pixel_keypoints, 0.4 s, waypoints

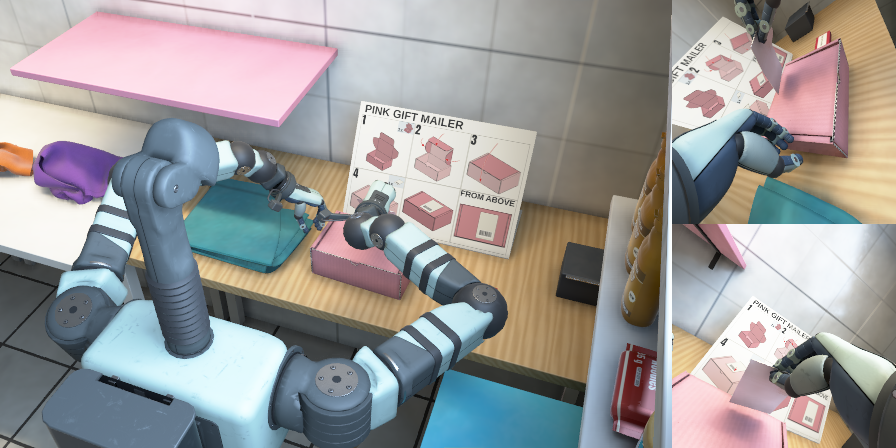R 84 -49 1470, 2 17 99, 44 -89 14, 0, tips 12 33 103, 18 40 105, 3 44 104, -11 44 101. L -54 7 1555, 7 84 55, -93 25 -26, 17, tips 13 -24 104, 17 -54 105, 3 -54 105, -11 -55 102. Base. Camera 1920, -3 -76 -65

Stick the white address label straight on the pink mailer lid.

R539447500535471500539459500t503515494i498488494m501495497r500501500 L472435500467506499485499500t500500500i500500500m500499500r500500500 B499499500
